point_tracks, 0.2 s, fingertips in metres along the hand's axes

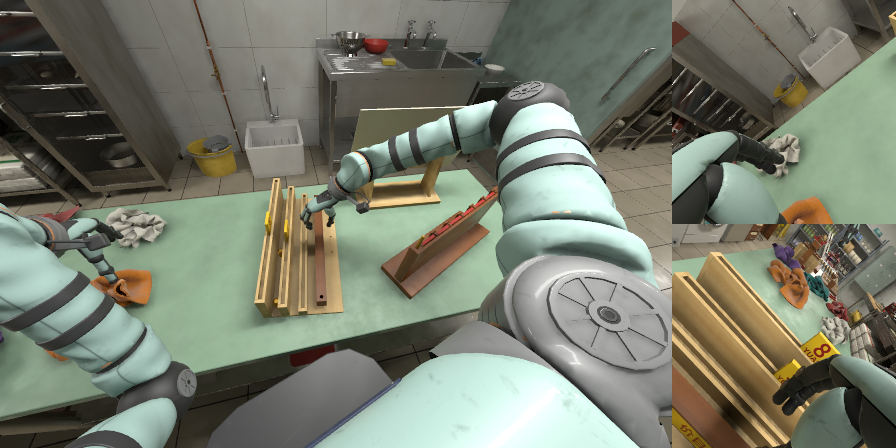R -46 1 624, -3 64 76, -99 5 -9, 38, tips 13 14 104, 20 65 105, 6 65 105. L -404 57 407, -4 64 77, 48 69 -55, 81, tips 13 10 103, 18 -89 104, 3 -90 105. Base. Head -29 46. Camera 605, 4 -64 -77
0: (317.3, 191.0, 0.532)
1: (328.9, 222.9, 0.626)
2: (307.9, 224.0, 0.621)
3 thumb: (0.013, 0.014, 0.104)
4 index: (0.020, 0.065, 0.105)
5 middle: (0.006, 0.065, 0.105)
10: (51.1, 209.1, 0.315)
11: (110.4, 277.3, 0.379)
12: (114.2, 234.8, 0.435)
13 thumb: (0.013, 0.010, 0.103)
14 index: (0.018, -0.089, 0.104)
15 middle: (0.003, -0.090, 0.105)
base: (0.000, 0.000, 0.000)
head: (-0.499, 0.800)

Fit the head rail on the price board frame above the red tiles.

0: (316.8, 190.9, 0.542)
1: (327.9, 222.2, 0.637)
2: (307.1, 223.0, 0.632)
3 thumb: (0.013, 0.013, 0.104)
5 middle: (0.006, 0.066, 0.105)
10: (51.1, 209.1, 0.314)
11: (110.5, 277.4, 0.379)
12: (114.2, 234.8, 0.434)
